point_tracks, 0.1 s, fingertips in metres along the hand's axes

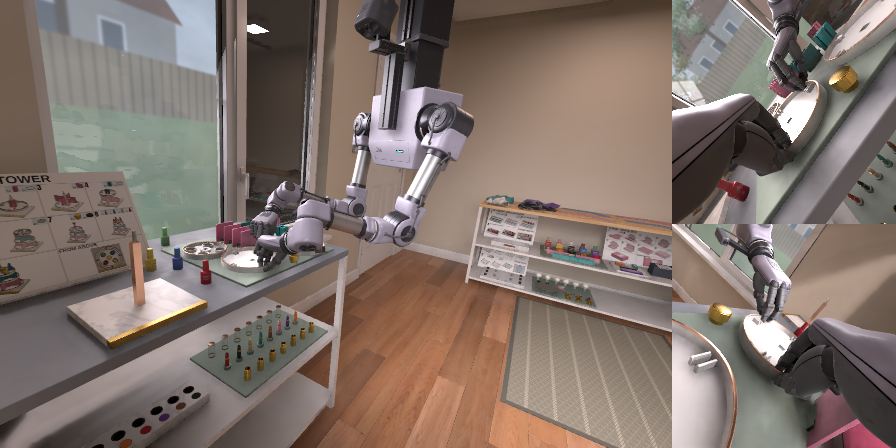R -253 82 1094, -13 98 -14, -14 -15 -98, 0, tips 15 42 123, 21 53 125, 5 53 125, -12 42 56, -28 40 52. L -211 127 931, -49 80 34, 53 58 -62, 0, tips 14 -41 123, 21 -52 125, 5 -54 125, -12 -42 56, -28 -39 51. Base. Camera 390, 8 -97 -24
0: (268.8, 213.0, 1.110)
1: (264.3, 246.6, 1.104)
2: (262.2, 246.1, 1.084)
3 thumb: (0.015, 0.042, 0.123)
4 index: (0.021, 0.053, 0.125)
5 middle: (0.005, 0.053, 0.125)
6 ring: (-0.012, 0.042, 0.056)
7 little: (-0.028, 0.040, 0.052)
10: (282.0, 233.7, 0.890)
11: (265.9, 267.6, 0.925)
12: (263.3, 263.2, 0.937)
13 thumb: (0.014, -0.041, 0.123)
14 index: (0.021, -0.052, 0.125)
15 middle: (0.005, -0.054, 0.125)
16 ring: (-0.012, -0.042, 0.056)
17 little: (-0.028, -0.039, 0.051)
base: (0.000, 0.000, 0.000)

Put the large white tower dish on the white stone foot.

0: (268.9, 210.3, 1.108)
1: (264.4, 243.9, 1.101)
2: (262.2, 243.4, 1.082)
3 thumb: (0.019, 0.068, 0.110)
4 index: (0.020, 0.036, 0.117)
5 middle: (0.005, 0.039, 0.116)
7 little: (-0.027, 0.040, 0.051)
10: (282.0, 230.0, 0.887)
11: (265.9, 264.2, 0.922)
12: (263.3, 259.8, 0.934)
13 thumb: (0.019, -0.067, 0.110)
14 index: (0.020, -0.037, 0.118)
15 middle: (0.005, -0.039, 0.117)
17 little: (-0.027, -0.040, 0.051)
